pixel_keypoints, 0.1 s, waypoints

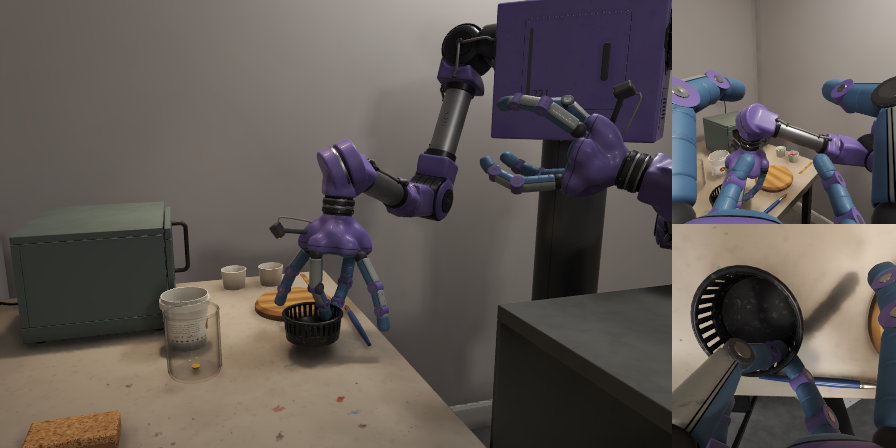R -13 161 1052, -9 99 7, 55 -1 83, 0, tips 0 -8 178, 116 0 177, 0 8 178, -116 0 177. L 287 -149 933, -79 -37 50, 56 -77 31, 113, tips 0 66 179, 67 0 179, 0 -66 179, -66 0 179. Camera 440, -1 -98 -21

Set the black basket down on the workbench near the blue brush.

R498544504488640501495637506t500512493i500500500m500481487r500500500 L744397500690320501652410499t500500500i500500500m500500499r499500500
